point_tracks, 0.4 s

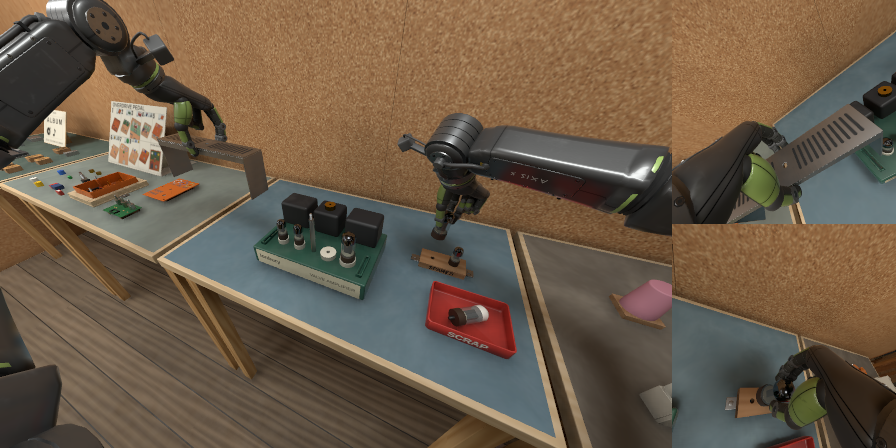R 255 -11 518, 0 81 59, 81 -35 47, 24, tips 16 24 124, 24 64 125, 7 63 125, -10 42 57, -22 41 52. L -291 -177 506, 0 80 60, -41 55 -73, 51, tips 15 -13 124, 24 -79 126, 6 -80 125, -10 -43 55, -22 -42 51. Camera 444, 0 -80 -60
0: (462.7, 169.2, 0.448)
1: (439.8, 221.7, 0.508)
2: (450.7, 215.3, 0.529)
3: (0.016, 0.024, 0.124)
4: (0.024, 0.064, 0.125)
5: (0.007, 0.063, 0.125)
6: (-0.010, 0.042, 0.057)
7: (-0.022, 0.041, 0.052)
10: (184.8, 81.9, 0.433)
11: (192.4, 149.4, 0.480)
12: (218.6, 140.1, 0.532)
13: (0.015, -0.013, 0.124)
14: (0.024, -0.079, 0.126)
15: (0.006, -0.080, 0.125)
16: (-0.010, -0.043, 0.055)
17: (-0.022, -0.042, 0.051)

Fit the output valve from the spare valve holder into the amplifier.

0: (446.5, 140.1, 0.407)
1: (426.5, 200.1, 0.470)
2: (433.4, 195.6, 0.486)
3: (0.018, 0.055, 0.114)
4: (0.022, 0.049, 0.120)
5: (0.005, 0.047, 0.118)
6: (-0.011, 0.042, 0.057)
7: (-0.022, 0.042, 0.051)
10: (184.3, 81.5, 0.433)
11: (195.1, 148.0, 0.484)
12: (215.8, 140.7, 0.525)
13: (0.015, -0.026, 0.123)
14: (0.023, -0.072, 0.125)
15: (0.006, -0.074, 0.124)
16: (-0.011, -0.042, 0.056)
